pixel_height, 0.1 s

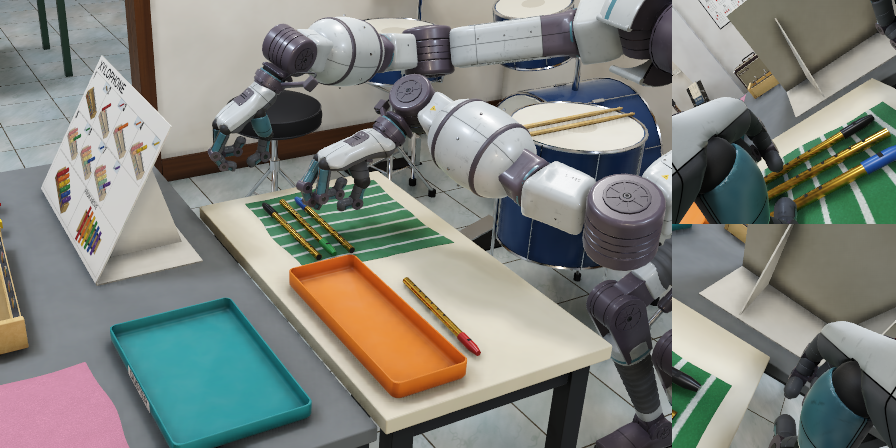R -174 767 1718, 0 100 0, -89 0 -45, 10, tips 24 37 133, 26 80 135, 9 54 93. L 0 772 1544, -21 97 -13, 84 25 48, 19, tips 24 -30 134, 26 -83 135, 9 -55 85. Base. Camera 815, 1 46 89, 100 -2 0

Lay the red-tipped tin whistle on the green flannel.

R241167048500500500499t500500500i500500500m500500500 L345217051502502496513t498510507i498489503m500500507 B500500500
